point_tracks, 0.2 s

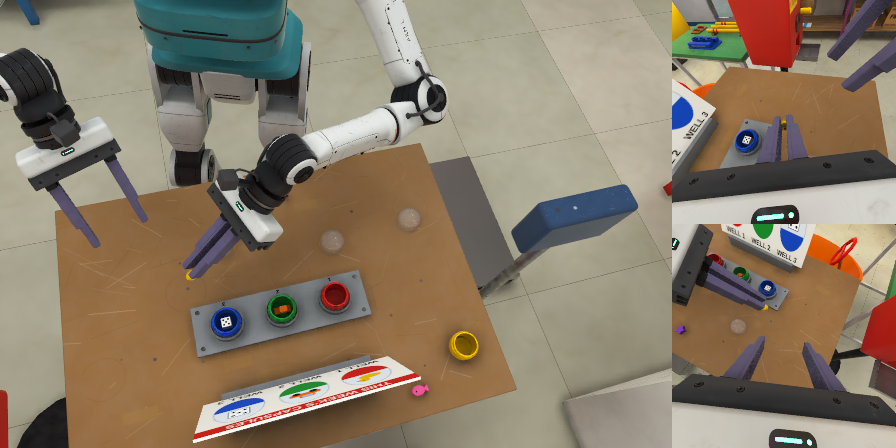R -357 3 829, 24 76 60, -81 50 -31, 71. L -239 73 862, -66 66 35, -60 -75 28, 10. Base. Camera 925, 9 -41 -91
0: (76.1, 163.6, 0.756)
1: (142.0, 211.3, 0.843)
2: (89.3, 239.0, 0.815)
10: (236.3, 218.9, 0.820)
11: (189.5, 259.3, 0.866)
12: (198.6, 272.8, 0.857)
base: (0.000, 0.000, 0.000)

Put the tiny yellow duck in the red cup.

0: (76.2, 163.6, 0.757)
1: (142.0, 211.4, 0.843)
2: (89.3, 239.1, 0.815)
10: (237.7, 214.2, 0.817)
11: (195.8, 262.1, 0.860)
12: (206.7, 273.3, 0.854)
